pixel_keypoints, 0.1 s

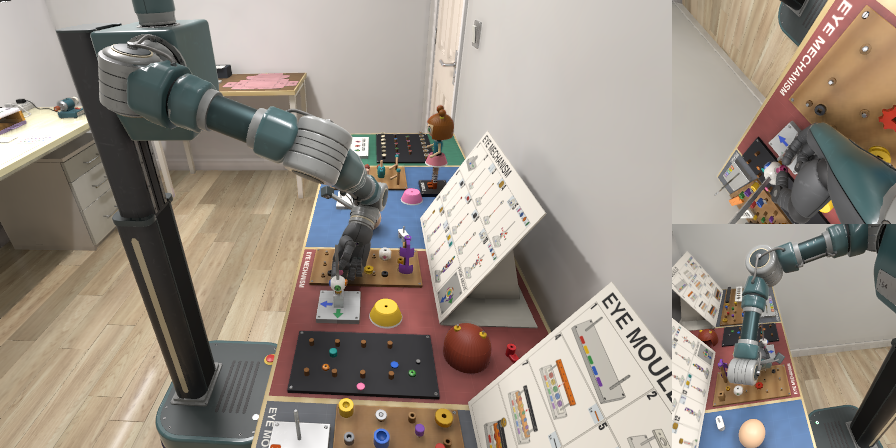R 7 108 885, -15 51 -85, -31 79 53, 2, tips 17 33 107, 18 58 108, 6 43 67, -10 41 60, -21 40 54. Base. Camera 615, -4 -85 -52

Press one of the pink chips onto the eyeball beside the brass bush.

R510530500502571501501580497t500502499i500497499m500500500r500500500l500499500 B500500500
